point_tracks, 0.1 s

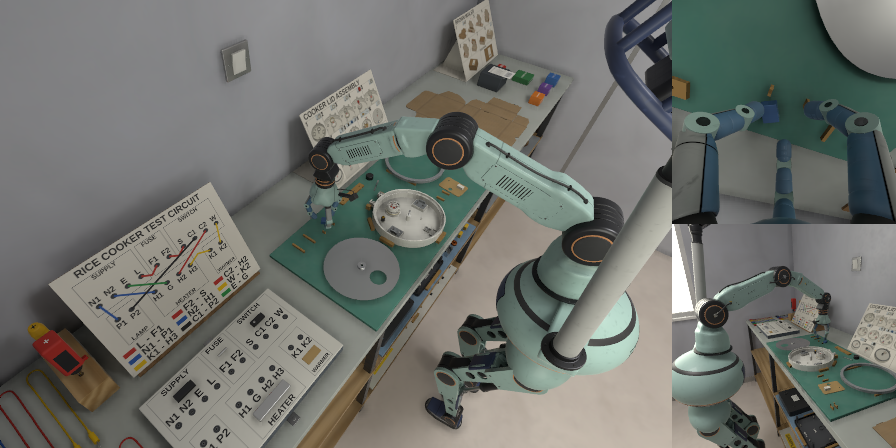R -37 -21 1247, -3 67 74, -71 51 -49, 48, tips 0 -32 146, 28 16 147, -28 16 147. Base. Camera 967, 4 -67 -74
0: (323.8, 188.9, 1.158)
1: (331.1, 211.3, 1.263)
2: (315.7, 221.8, 1.230)
3: (0.000, -0.032, 0.146)
4: (0.028, 0.016, 0.147)
5: (-0.028, 0.016, 0.147)
base: (0.000, 0.000, 0.000)

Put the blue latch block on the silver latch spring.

0: (324.2, 188.2, 1.162)
1: (328.8, 209.0, 1.271)
2: (318.9, 222.6, 1.229)
4: (0.028, 0.016, 0.146)
5: (-0.028, 0.016, 0.146)
